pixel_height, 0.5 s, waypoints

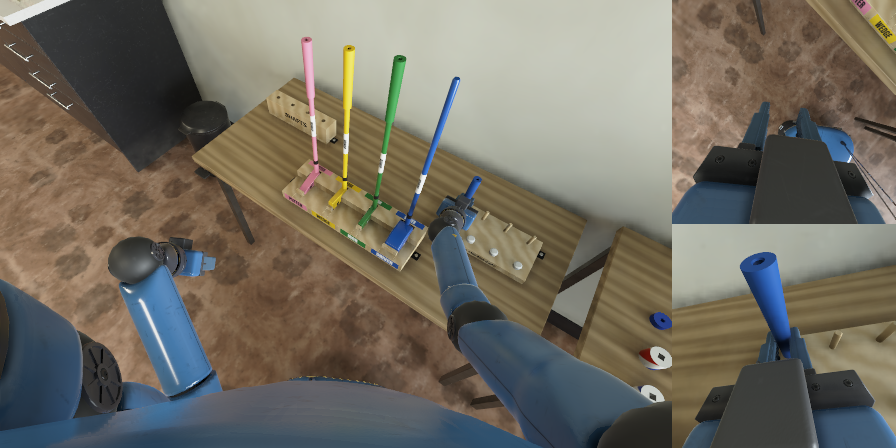R 389 811 578, 54 42 73, 81 0 -59, 19. L -308 684 317, 5 91 41, 99 0 -11, 40. Base. Camera 872, 0 85 52, 100 0 0

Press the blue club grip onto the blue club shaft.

R467195085500500500481 L199261188
